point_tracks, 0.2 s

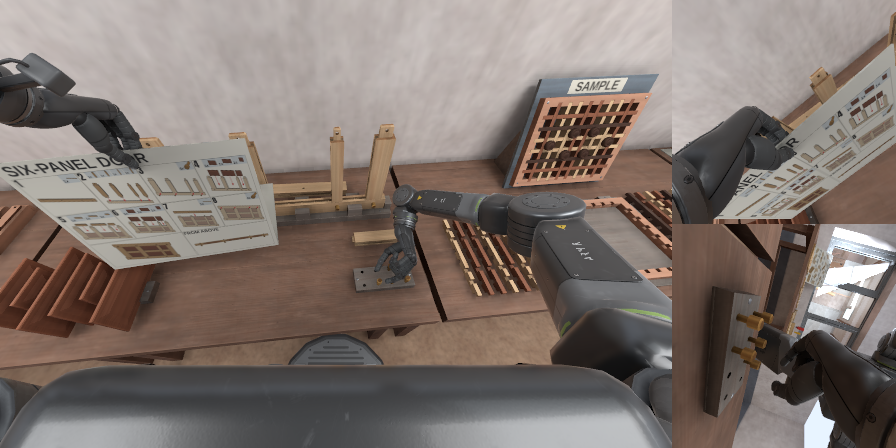R 133 137 618, -73 68 6, 58 66 -47, 15, tips 15 26 124, 15 68 126, 6 43 74, -10 40 66, -22 39 60. L -371 -118 408, 0 58 82, 2 82 -58, 0, tips 16 -41 125, 22 -54 125, 5 -52 125, -12 -50 121, -28 -51 109. Base. Head 0 55. Camera 677, 0 -57 -82
0: (415.7, 243.1, 0.611)
1: (378.9, 267.7, 0.626)
2: (387.6, 277.4, 0.610)
3: (0.015, 0.026, 0.124)
4: (0.015, 0.068, 0.126)
5: (0.006, 0.043, 0.074)
6: (-0.010, 0.040, 0.066)
7: (-0.022, 0.039, 0.060)
10: (66.4, 87.7, 0.310)
11: (128.4, 161.9, 0.402)
12: (134.0, 154.7, 0.413)
13: (0.016, -0.041, 0.125)
14: (0.022, -0.054, 0.125)
15: (0.005, -0.052, 0.125)
16: (-0.012, -0.050, 0.121)
17: (-0.028, -0.051, 0.109)
base: (0.000, 0.000, 0.000)
head: (-0.001, 0.958)

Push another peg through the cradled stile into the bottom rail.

0: (413.0, 246.9, 0.631)
1: (377.4, 270.9, 0.646)
2: (385.7, 280.2, 0.629)
5: (0.006, 0.044, 0.074)
10: (65.8, 87.1, 0.309)
11: (128.0, 161.5, 0.401)
12: (133.6, 154.3, 0.413)
13: (0.015, -0.067, 0.113)
14: (0.020, -0.039, 0.119)
15: (0.005, -0.043, 0.121)
16: (-0.012, -0.046, 0.119)
17: (-0.027, -0.051, 0.109)
